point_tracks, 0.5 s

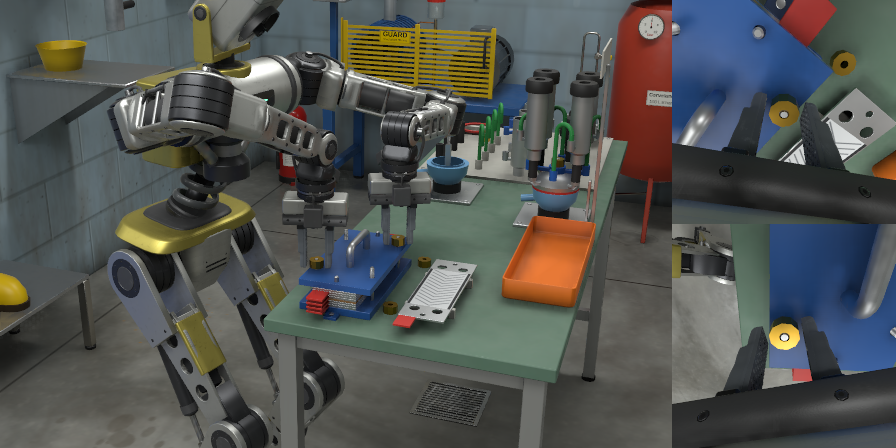R -35 63 1623, 0 93 36, 100 3 -9, 33. L 116 24 1720, 0 93 36, 100 -3 6, 33. Base. Camera 708, 0 -93 -36
0: (314.6, 195.0, 1.580)
1: (300.4, 258.3, 1.625)
2: (330.0, 259.4, 1.621)
10: (398.4, 175.3, 1.677)
11: (410.9, 235.7, 1.721)
12: (383.0, 236.4, 1.718)
base: (0.000, 0.000, 0.000)

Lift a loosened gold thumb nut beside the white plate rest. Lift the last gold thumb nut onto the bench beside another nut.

0: (315.1, 194.1, 1.580)
1: (310.5, 257.1, 1.627)
2: (321.0, 258.7, 1.620)
10: (398.5, 174.8, 1.676)
11: (402.4, 235.9, 1.718)
12: (391.8, 235.3, 1.721)
